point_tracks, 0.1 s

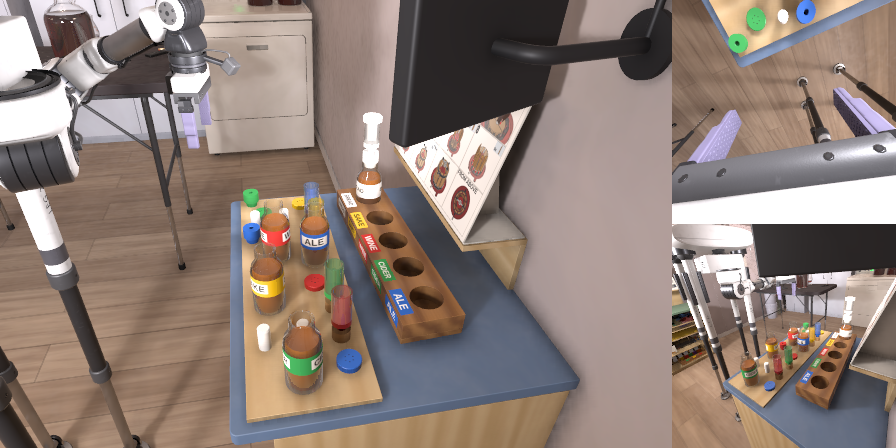R -276 -191 939, -1 83 56, 3 56 -83, 110. Base. Camera 606, 1 -83 -56
0: (189.2, 68.8, 0.872)
1: (205.6, 117.2, 0.993)
2: (191.7, 142.1, 0.885)
base: (0.000, 0.000, 0.000)

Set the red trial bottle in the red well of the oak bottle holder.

0: (194.8, 71.7, 0.868)
1: (208.7, 123.5, 0.972)
2: (199.5, 141.1, 0.897)
